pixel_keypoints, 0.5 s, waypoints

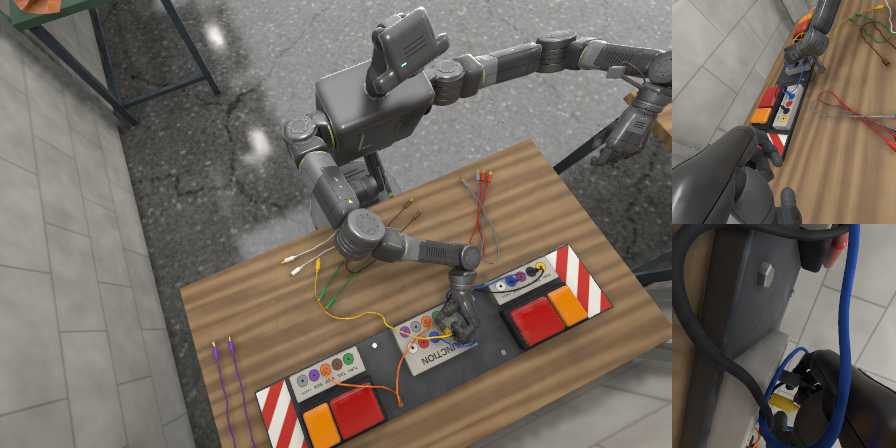R 299 304 826, -60 79 15, 75 62 -24, 16, tips 17 26 107, 17 70 107, 6 44 77, -10 41 65, -22 39 59. L 684 -185 812, 4 31 95, 38 -88 27, 15, tips 17 -26 107, 17 -68 107, 6 -43 74, -10 -40 66, -21 -39 59. Base. Camera 1781, -4 -31 -95

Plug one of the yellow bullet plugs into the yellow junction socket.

R640616478605659486613670488t500500500i500497500m500500498r500499500l501500501 L793354500755385502753405499t500500500i500500500m500500500r500500499l500500499 B500500500
